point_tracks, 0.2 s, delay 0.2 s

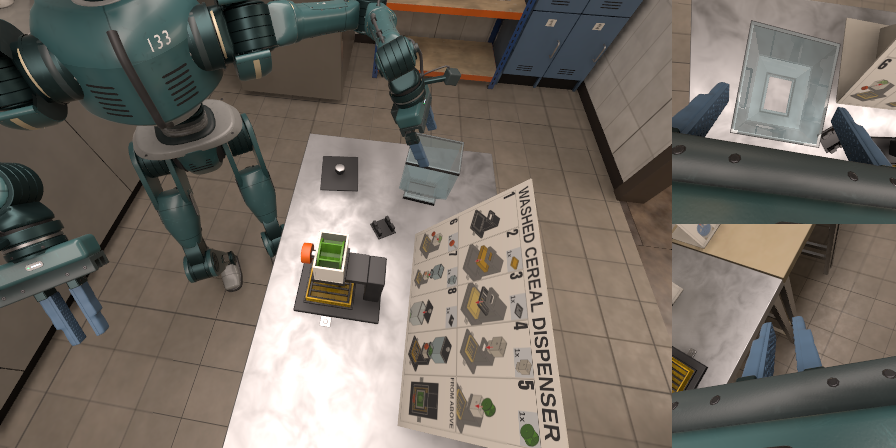R -344 146 437, 33 91 23, -90 38 -23, 20. L 209 -185 721, 47 57 67, -29 82 -49, 110. Base. Camera 708, 0 -51 -86
0: (38.9, 251.0, 0.409)
1: (101.9, 322.0, 0.442)
2: (70.9, 335.2, 0.433)
10: (409.8, 98.0, 0.641)
11: (421.8, 162.6, 0.690)
12: (430.5, 122.8, 0.753)
base: (0.000, 0.000, 0.000)

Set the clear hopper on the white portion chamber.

0: (39.2, 251.1, 0.409)
1: (102.1, 322.1, 0.442)
2: (71.2, 335.3, 0.433)
10: (416.5, 114.5, 0.670)
11: (427.6, 175.4, 0.718)
12: (435.4, 136.4, 0.783)
